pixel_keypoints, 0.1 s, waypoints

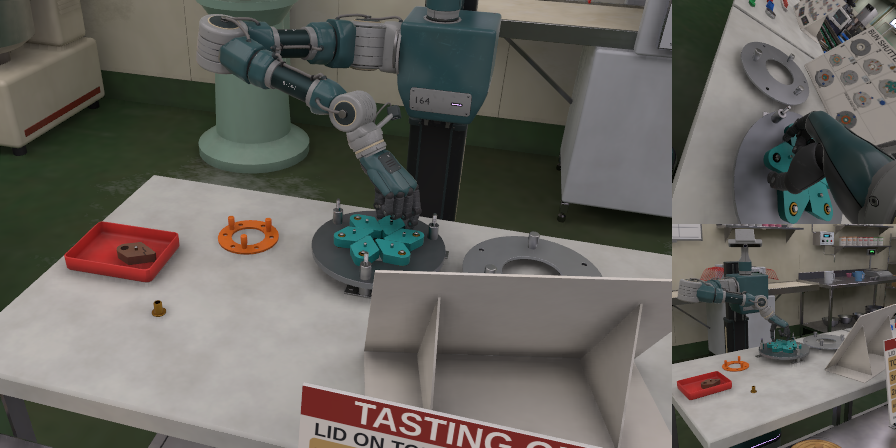R 114 -9 1274, -2 85 52, 73 37 -58, 35, tips 15 12 124, 15 81 125, 6 44 74, -10 40 66, -22 39 60. Base. Camera 718, 2 -85 -52

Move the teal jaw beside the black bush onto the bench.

R562410500546485502570502499t500499500i500500500m500500500r500500500l500500500 B500500500
